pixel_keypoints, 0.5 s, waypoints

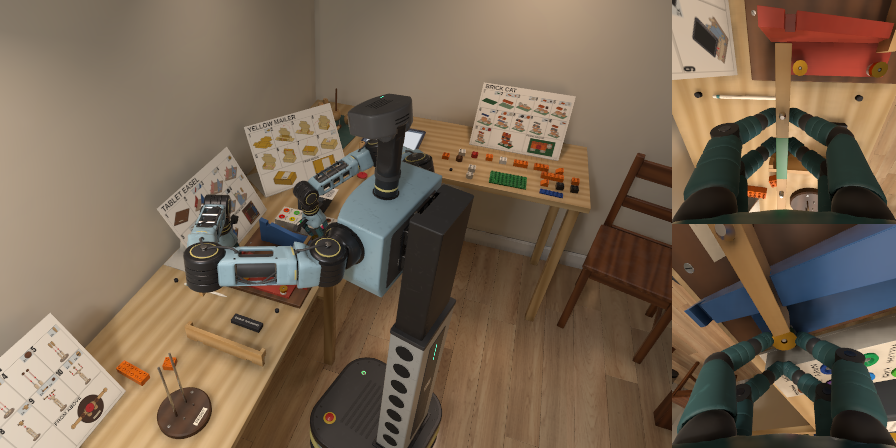R -64 36 1782, 16 63 76, -74 -43 52, 19, tips 19 -17 130, 19 18 131, -19 4 130, -19 -5 130. L -344 117 1503, -5 76 65, 94 26 -23, 5, tips 19 9 130, 19 -12 131, -19 -12 130, -19 9 130. Base. Camera 1212, 1 -77 -64

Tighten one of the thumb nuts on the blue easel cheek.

R475481500485515501480510498t500529485i500457470m500463468r500537469 L385512500392555501387554499t500474484i499541468m499539470r500461468 B500500500
